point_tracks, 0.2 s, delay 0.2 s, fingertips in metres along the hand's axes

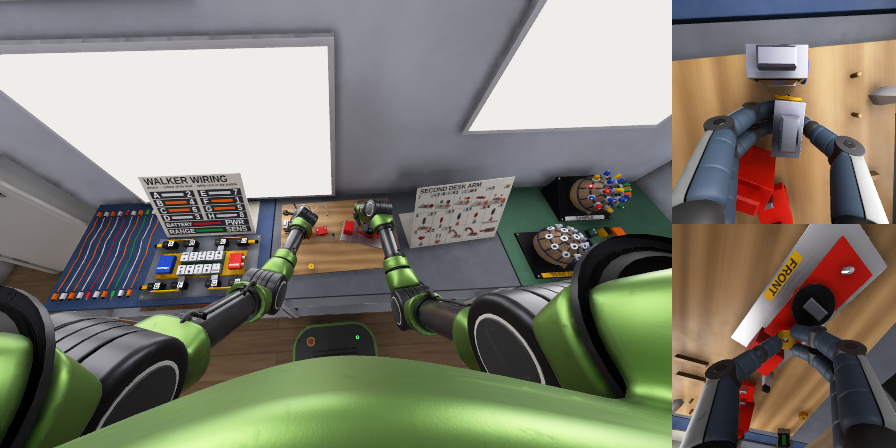R 113 7 1016, 0 49 87, 53 74 -41, 9, tips 0 -11 143, 12 15 145, -12 15 146. L -185 13 1070, -34 43 84, 10 -87 49, 13, tips 0 16 145, 12 -14 146, -12 -14 145. Base. Camera 1703, 0 -49 -87
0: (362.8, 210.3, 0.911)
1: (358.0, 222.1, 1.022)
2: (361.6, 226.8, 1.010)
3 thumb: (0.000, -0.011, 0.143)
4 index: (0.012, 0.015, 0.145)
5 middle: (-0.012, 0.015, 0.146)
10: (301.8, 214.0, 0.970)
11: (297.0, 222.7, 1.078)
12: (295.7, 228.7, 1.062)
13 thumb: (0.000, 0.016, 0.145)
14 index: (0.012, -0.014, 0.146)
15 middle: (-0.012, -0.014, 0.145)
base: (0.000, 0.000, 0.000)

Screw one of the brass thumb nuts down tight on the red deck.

0: (362.6, 210.4, 0.912)
1: (354.5, 222.5, 1.023)
2: (365.3, 226.8, 1.012)
3 thumb: (0.000, -0.027, 0.146)
4 index: (0.012, 0.023, 0.146)
5 middle: (-0.012, 0.023, 0.147)
10: (301.8, 214.0, 0.970)
11: (296.7, 223.8, 1.075)
12: (295.9, 227.5, 1.065)
13 thumb: (0.000, -0.015, 0.128)
14 index: (0.012, 0.011, 0.134)
15 middle: (-0.012, 0.011, 0.133)
